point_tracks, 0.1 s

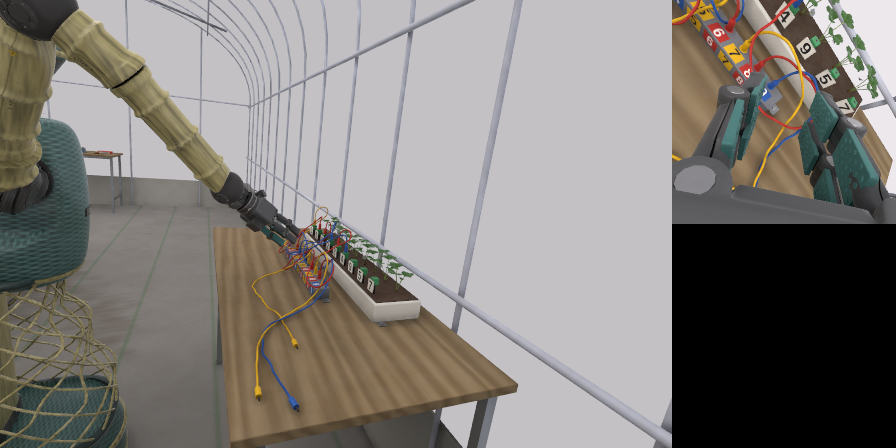R -148 34 1047, 59 56 58, 77 -17 -62, 42. Base. Camera 498, 10 -97 -23
0: (256.8, 211.3, 0.977)
1: (278.8, 235.9, 1.066)
2: (292.8, 232.8, 1.028)
base: (0.000, 0.000, 0.000)

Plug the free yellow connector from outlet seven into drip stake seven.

0: (256.9, 214.3, 0.928)
1: (275.6, 243.6, 1.013)
2: (292.3, 240.1, 0.979)
